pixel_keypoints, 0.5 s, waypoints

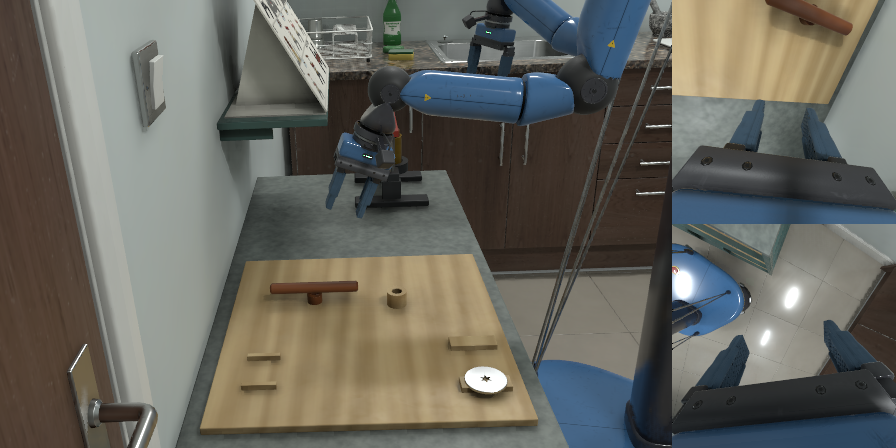R 389 -385 1763, -12 90 42, -58 -41 71, 94. L 17 -34 1229, -33 86 40, -94 -27 -19, 47. Base. Camera 1408, -4 -91 -40

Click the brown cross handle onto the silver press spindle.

R658206500 L502456425456544411487547439 B500500500
